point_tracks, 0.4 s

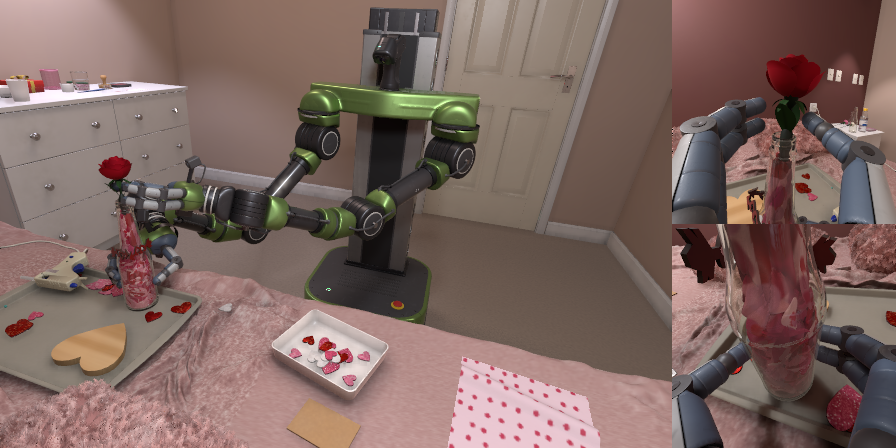R -396 115 748, 3 70 -72, -100 -2 -6, 57, tips 0 -37 136, 12 36 137, -12 37 137. L -379 -60 678, -63 -2 -78, -73 -31 61, 36, tips 0 27 146, 12 -26 146, -12 -26 147. Camera 1099, 5 -90 -42
0: (155.6, 237.1, 0.834)
1: (156.2, 280.9, 0.750)
2: (116.7, 280.3, 0.745)
3: (0.000, -0.037, 0.136)
4: (0.012, 0.036, 0.137)
5: (-0.012, 0.037, 0.137)
10: (187.5, 195.3, 0.771)
11: (119.4, 186.3, 0.695)
12: (131.7, 194.1, 0.661)
13: (0.000, 0.027, 0.146)
14: (0.012, -0.026, 0.146)
15: (-0.012, -0.026, 0.147)

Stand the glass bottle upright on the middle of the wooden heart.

0: (155.6, 236.9, 0.834)
1: (152.4, 280.6, 0.750)
2: (120.6, 280.1, 0.746)
3: (0.000, -0.028, 0.134)
4: (0.012, 0.029, 0.136)
5: (-0.012, 0.029, 0.136)
10: (187.1, 193.1, 0.769)
11: (118.8, 183.8, 0.693)
12: (131.0, 191.5, 0.659)
